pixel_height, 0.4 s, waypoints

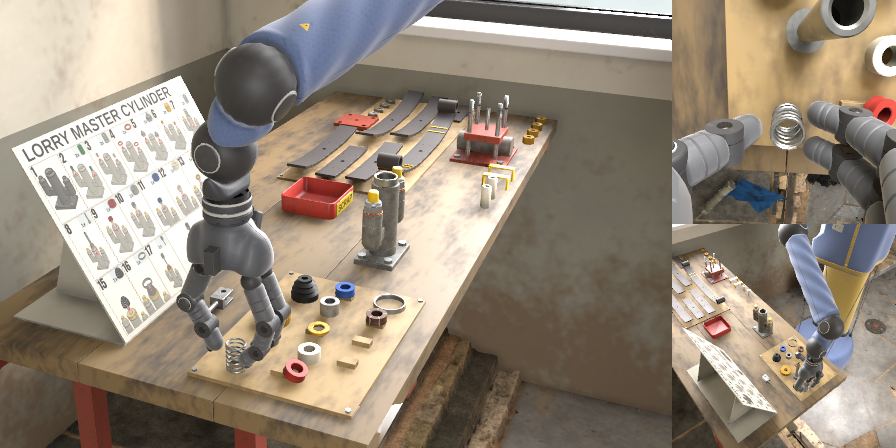R -120 587 922, 1 100 1, 93 0 -38, 33, tips 0 -29 177, 15 27 178, -15 27 178. Base. Camera 629, 1 41 91, 100 -2 0

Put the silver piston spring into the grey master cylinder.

R233340041500500500485t500509500i500492500m500492500 B500500500
